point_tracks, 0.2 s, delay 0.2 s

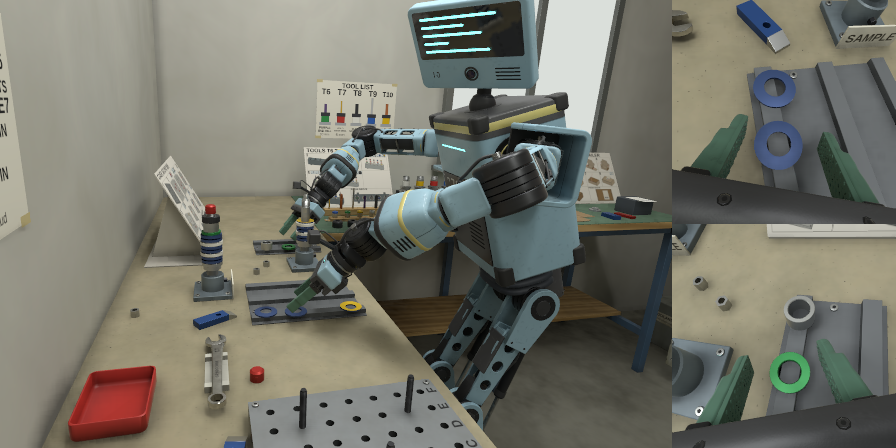R -150 30 1415, -60 76 -23, -59 -23 78, 61. L -86 165 982, -73 64 26, 12 -25 96, 67. Base. Camera 463, 4 -97 -26
0: (311.1, 204.1, 1.443)
1: (294.6, 235.6, 1.384)
2: (281.7, 229.4, 1.446)
10: (335.8, 264.3, 0.951)
11: (300.1, 289.7, 1.024)
12: (292.1, 305.9, 0.940)
base: (0.000, 0.000, 0.000)

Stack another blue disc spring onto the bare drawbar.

0: (311.1, 204.1, 1.443)
1: (294.5, 235.6, 1.384)
2: (281.6, 229.4, 1.446)
10: (335.2, 274.1, 0.957)
11: (299.6, 298.5, 1.030)
12: (291.7, 315.5, 0.946)
